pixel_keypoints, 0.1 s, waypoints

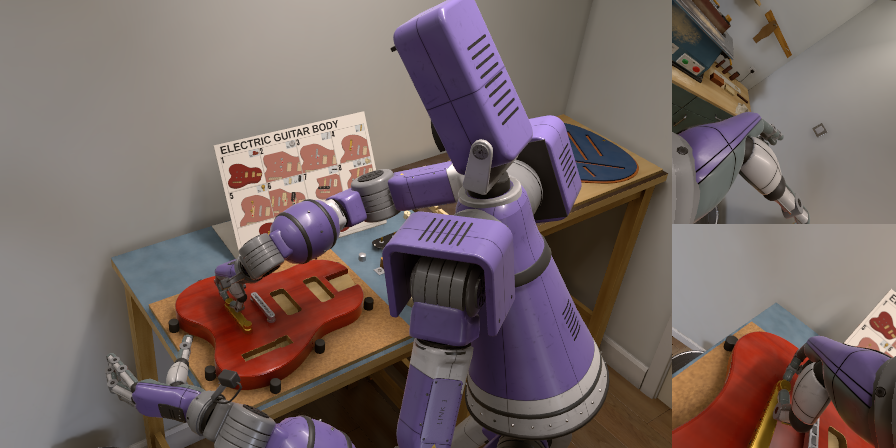R -228 174 1660, -5 82 58, -59 -49 64, 5, tips 17 32 107, 19 60 108, 7 45 63, -10 42 56. L -290 200 1198, -32 -57 76, 95 -24 21, 96, tips 15 12 123, 21 -106 124, 4 -106 125, -13 -107 122. Base. Camera 1181, 5 -81 -58

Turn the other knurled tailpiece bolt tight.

R393554499394623500396614499t502505498i501494497m500500500r500501499 L324776499351676500278705500 B500500500
